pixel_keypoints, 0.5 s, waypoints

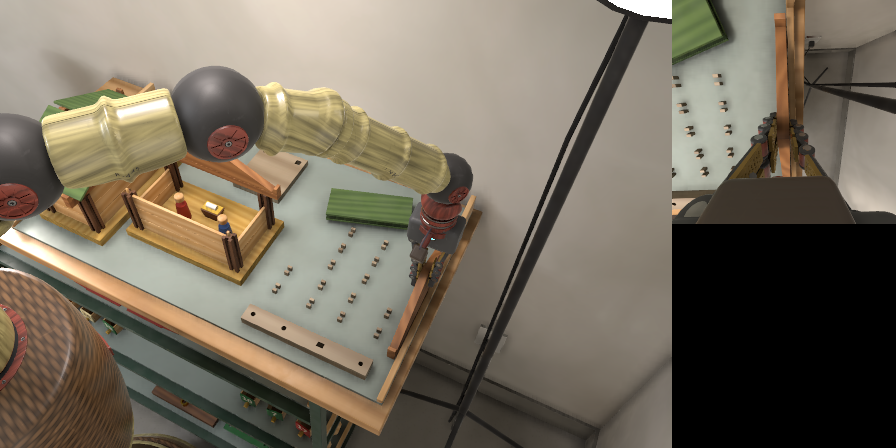R 178 102 1147, -1 64 77, 89 35 -28, 16. Base. Camera 1025, 0 -63 -77

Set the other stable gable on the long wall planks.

R595489457581546459591551462 B500500500
